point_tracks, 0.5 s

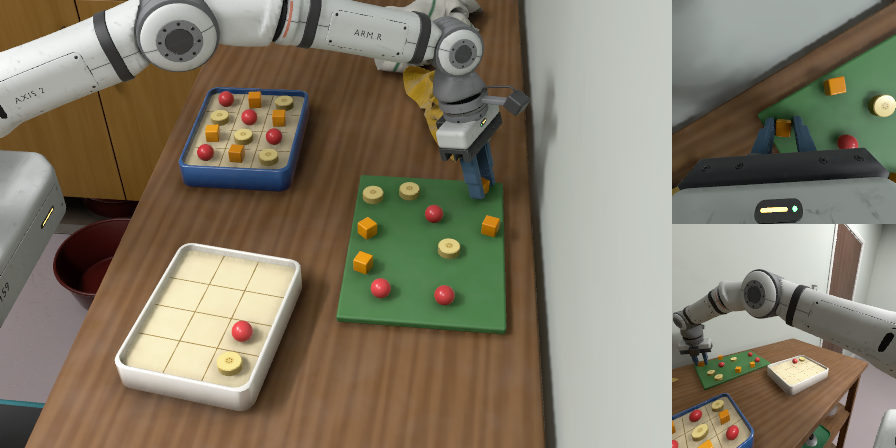R 219 -60 1271, 27 81 51, -54 57 -62, 27. Base. Camera 840, -3 -74 -67
0: (465.3, 112.4, 1.209)
1: (487.4, 174.6, 1.285)
2: (474.0, 191.5, 1.256)
base: (0.000, 0.000, 0.000)

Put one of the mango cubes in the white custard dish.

0: (465.2, 112.0, 1.209)
1: (486.2, 175.5, 1.283)
2: (474.9, 189.8, 1.258)
